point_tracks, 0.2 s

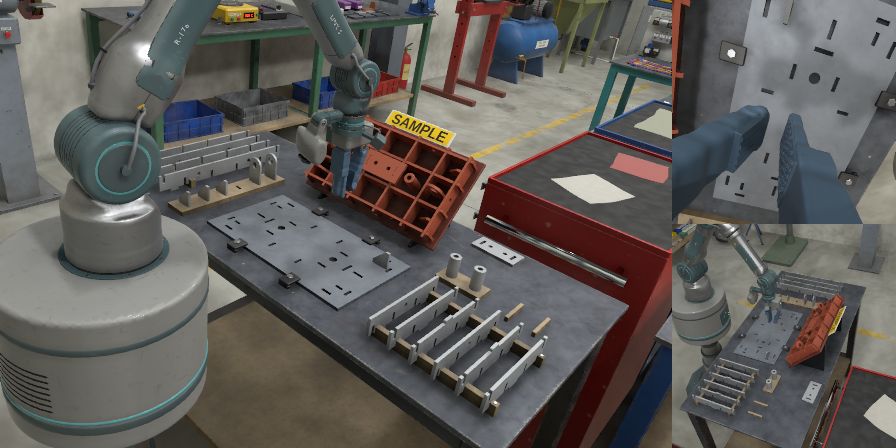R 9 -74 1253, -11 87 48, -68 29 -68, 15. Base. Camera 692, 12 -87 -49
0: (345.8, 136.3, 1.196)
1: (344.5, 186.6, 1.265)
2: (333.7, 190.6, 1.241)
base: (0.000, 0.000, 0.000)

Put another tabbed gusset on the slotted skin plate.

0: (323.2, 128.5, 1.221)
1: (322.8, 178.1, 1.290)
2: (311.8, 181.8, 1.267)
